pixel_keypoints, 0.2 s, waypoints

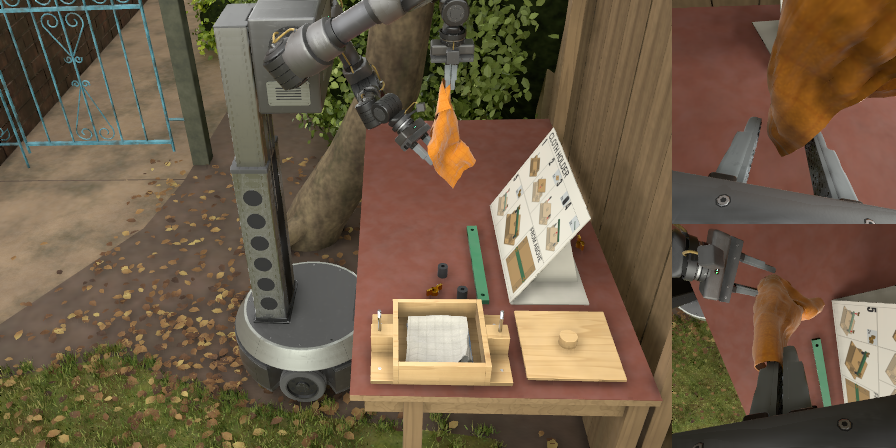R 311 -379 1817, 5 80 59, 100 0 -8, 2. L 299 -204 2018, 69 72 -8, -60 51 -62, 42. Base. Camera 1968, -5 -80 -59

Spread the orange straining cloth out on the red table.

R614228500610291500615291500 L570357500593404502601394498 B500500500
